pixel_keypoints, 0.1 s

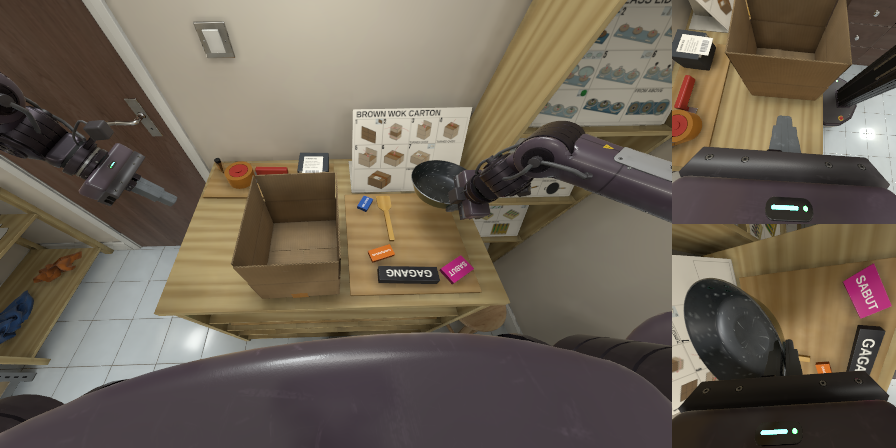R 324 -49 632, -1 21 98, 4 98 -21, 4. L -373 -55 500, 57 44 69, 3 83 -55, 0. Base. Head -6 56. Camera 1490, 0 -56 -83

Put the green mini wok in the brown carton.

R651431403620455421621463423 L263413499330469496335455503 B500500500 E499500
